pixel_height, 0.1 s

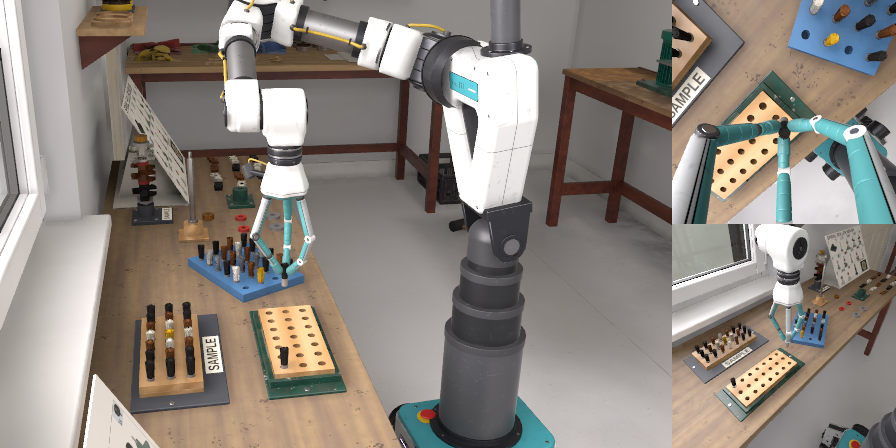R -79 592 1276, 0 100 1, 89 0 46, 8, tips 0 -11 198, 10 6 199, -9 5 199. Base. Camera 700, 1 37 93, 100 -2 0

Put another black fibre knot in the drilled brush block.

R290282108499486500492t500507497i489494496m509495496 B500500500
